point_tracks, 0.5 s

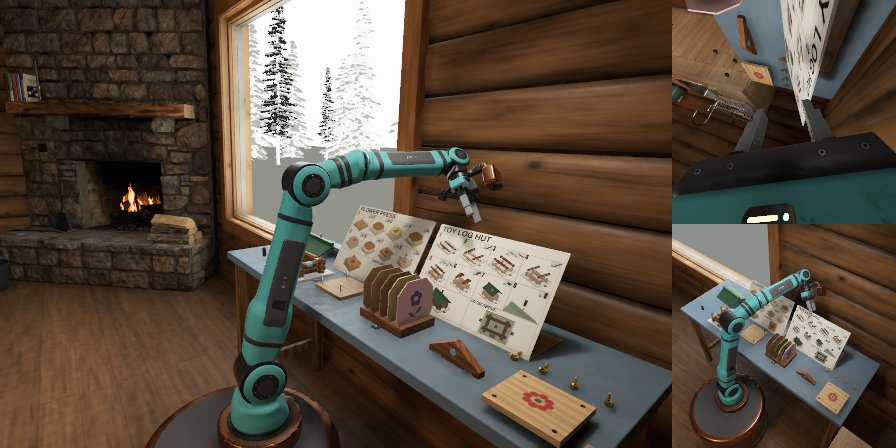R 432 -27 1205, 11 83 -55, 66 35 66, 50. Base. Camera 540, 3 -98 -21
0: (461.4, 184.9, 1.271)
1: (467.7, 210.4, 1.182)
2: (477.1, 218.5, 1.228)
base: (0.000, 0.000, 0.000)

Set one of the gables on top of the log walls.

0: (473.8, 191.1, 1.275)
1: (478.7, 216.0, 1.185)
2: (488.9, 224.7, 1.228)
